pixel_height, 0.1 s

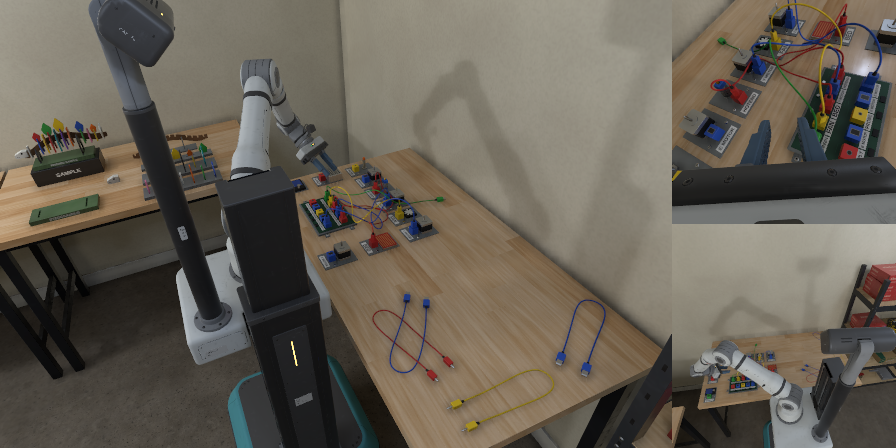R -81 796 1396, 62 65 -44, -63 7 -78, 31. Base. Camera 910, -4 60 80, 100 7 0

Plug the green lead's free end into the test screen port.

R335167123491471495500 B500500500
